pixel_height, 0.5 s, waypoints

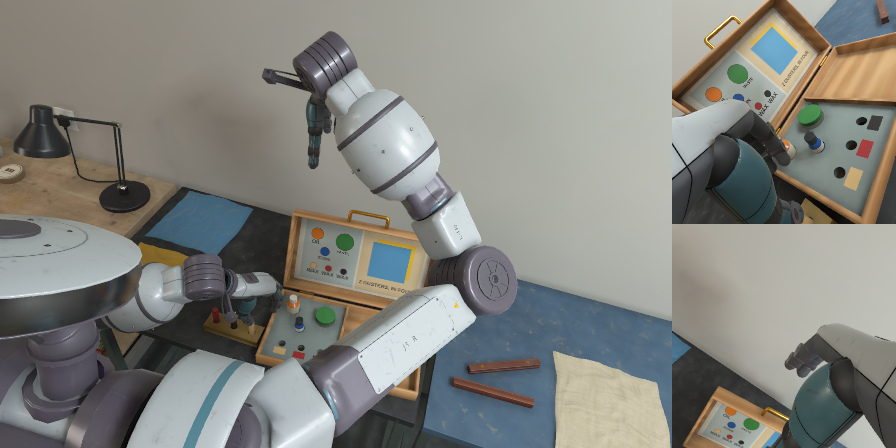R 14 539 861, 0 100 0, 25 0 97, 119, tips 21 -14 152, 30 130 154, 6 130 155. L -116 978 733, 3 100 7, -75 7 -66, 48, tips 21 -24 154, 30 -92 155, 6 -92 154. Base. Camera 1096, 5 67 74, 100 -8 0

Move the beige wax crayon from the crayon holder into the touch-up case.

R322142557 L250315104492479501501t500501500m500501500 B500500500
